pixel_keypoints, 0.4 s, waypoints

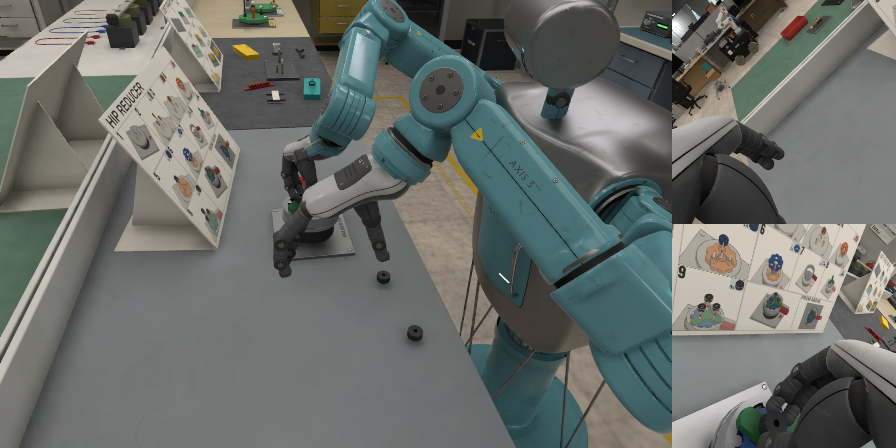R -65 -56 858, -4 81 58, -59 -49 64, 15, tips 14 32 124, 24 62 125, 6 62 124. L -2 39 542, -4 81 58, 98 -7 16, 96, tips 15 12 123, 21 -106 124, 4 -106 125. Base. Camera 1409, 3 -81 -58

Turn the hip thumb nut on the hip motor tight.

R463366500471462499459447503t500497500i500503500m500503500 L502414500544541499449553500 B500500500
